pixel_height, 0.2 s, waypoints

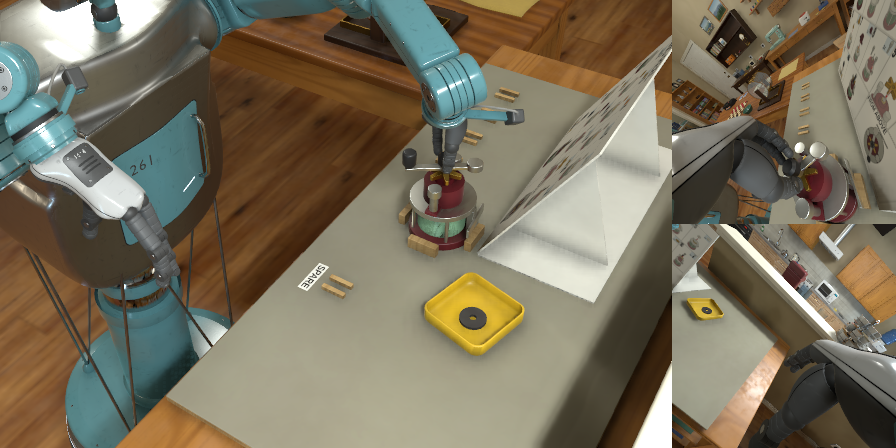R -247 629 640, 0 100 0, 83 0 -55, 96, tips 15 -12 123, 21 106 124, 4 106 125. L 142 782 983, 0 100 0, 3 0 -100, 29, tips 15 -25 124, 24 -68 125, 6 -69 126. Base. Camera 944, -2 68 73, 100 3 0

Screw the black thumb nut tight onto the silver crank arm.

R126248316t500500500 L445154163500502500490t500495500i500505500m500506500 B500500500
